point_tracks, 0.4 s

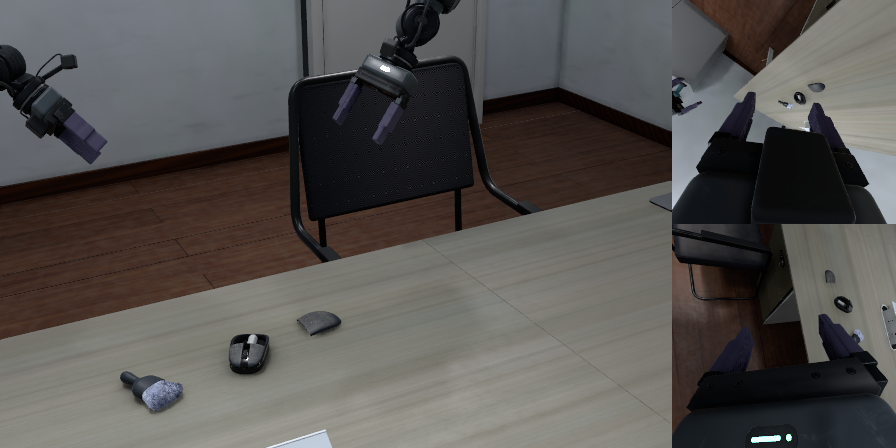R -426 -132 1722, 73 66 17, 33 -13 -93, 92. L 42 -174 1743, -50 87 -2, 79 44 -41, 77. Base. Camera 1557, -2 -91 -41
0: (39.3, 101.7, 1.701)
1: (89.9, 154.2, 1.774)
2: (96.3, 141.4, 1.670)
10: (392.1, 66.9, 1.745)
11: (381.0, 136.3, 1.723)
12: (337.1, 114.4, 1.763)
base: (0.000, 0.000, 0.000)

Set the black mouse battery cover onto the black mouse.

0: (62.4, 108.8, 1.699)
1: (91.8, 177.2, 1.733)
2: (123.0, 147.7, 1.684)
10: (366.2, 63.1, 1.735)
11: (375.7, 135.6, 1.746)
12: (324.1, 122.6, 1.736)
